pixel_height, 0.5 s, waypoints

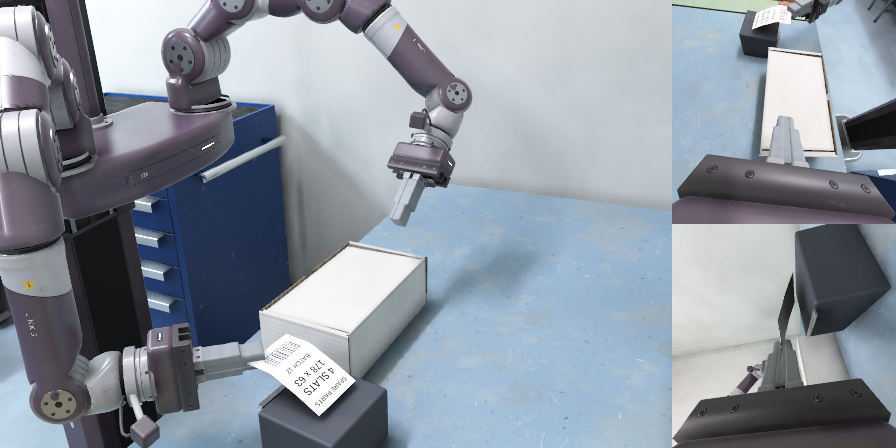R -123 455 656, 97 1 24, -2 100 1, 0. L 85 400 949, -43 71 -56, -79 1 61, 0. Base. Camera 571, -2 40 92, 100 5 0

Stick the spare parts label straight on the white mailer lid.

R273295154500497500499 L399215171500500500501
